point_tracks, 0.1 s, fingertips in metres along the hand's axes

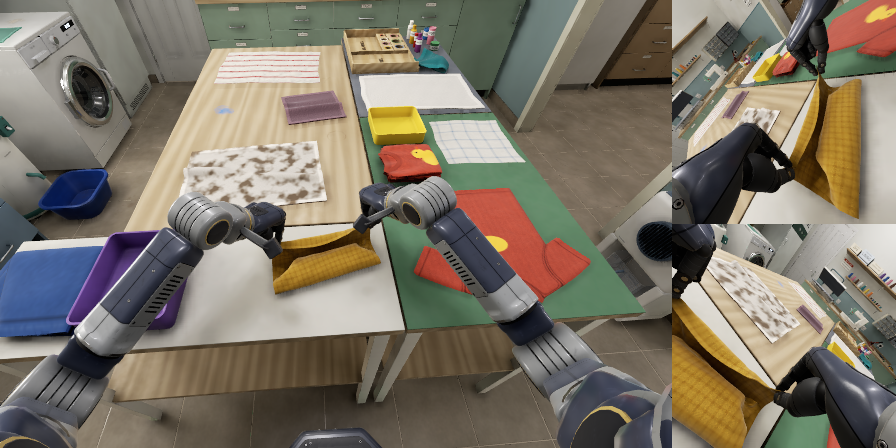R 77 -7 713, -4 53 85, -43 -77 46, 0, tips 15 39 125, 17 52 126, 6 45 63, -10 43 56, -22 42 51. L -134 42 669, -2 59 81, -47 71 -52, 0, tips 15 -39 125, 17 -52 126, 6 -45 63, -10 -43 56, -22 -41 51. Base. Camera 620, 0 -65 -76
0: (375.5, 187.9, 0.611)
1: (370.0, 223.2, 0.708)
2: (365.9, 216.6, 0.718)
3 thumb: (0.015, 0.039, 0.125)
4 index: (0.017, 0.052, 0.126)
5 middle: (0.006, 0.045, 0.063)
6 ring: (-0.010, 0.043, 0.056)
7 little: (-0.022, 0.042, 0.051)
10: (264.7, 207.9, 0.572)
11: (271.4, 245.4, 0.664)
12: (276.6, 238.7, 0.675)
13 thumb: (0.015, -0.039, 0.125)
14 index: (0.017, -0.052, 0.126)
15 middle: (0.006, -0.045, 0.063)
16 ring: (-0.010, -0.043, 0.056)
17 little: (-0.022, -0.041, 0.051)
base: (0.000, 0.000, 0.000)

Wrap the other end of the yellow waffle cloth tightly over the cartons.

0: (376.8, 190.8, 0.607)
1: (371.0, 225.1, 0.705)
2: (366.8, 218.4, 0.714)
3 thumb: (0.017, 0.062, 0.116)
4 index: (0.021, 0.029, 0.116)
5 middle: (0.006, 0.044, 0.063)
7 little: (-0.021, 0.041, 0.051)
10: (265.4, 211.4, 0.568)
11: (271.7, 247.7, 0.662)
12: (277.0, 240.8, 0.672)
13 thumb: (0.018, -0.063, 0.115)
14 index: (0.020, -0.030, 0.116)
17 little: (-0.021, -0.041, 0.052)
